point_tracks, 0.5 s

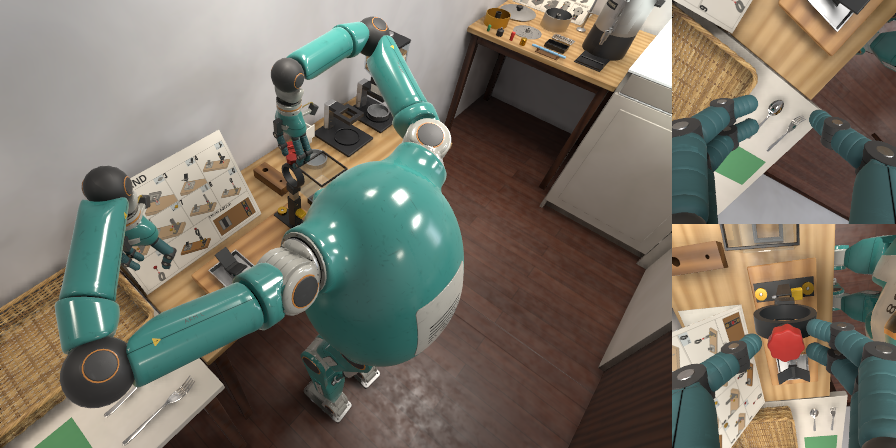R -115 -178 1080, -4 62 78, 70 58 -43, 38, tips 0 -28 146, 12 27 146, -12 27 147. L -395 81 878, -4 61 79, 99 10 -2, 44, tips 0 31 146, 12 -30 147, -12 -30 147. Base. Camera 1059, 4 -62 -79
0: (289.0, 117.6, 0.986)
1: (283.9, 149.7, 1.092)
2: (298.4, 161.0, 1.067)
3: (0.000, -0.028, 0.146)
4: (0.012, 0.027, 0.146)
5: (-0.012, 0.027, 0.147)
10: (130.4, 227.0, 0.784)
11: (164.8, 262.5, 0.878)
12: (135.3, 259.4, 0.879)
13: (0.000, 0.031, 0.146)
14: (0.012, -0.030, 0.147)
15: (-0.012, -0.030, 0.147)
base: (0.000, 0.000, 0.000)

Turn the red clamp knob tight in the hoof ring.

0: (288.9, 118.5, 0.984)
1: (279.8, 158.0, 1.071)
2: (301.4, 153.7, 1.085)
3: (0.000, -0.028, 0.145)
4: (0.012, 0.028, 0.146)
5: (-0.012, 0.026, 0.147)
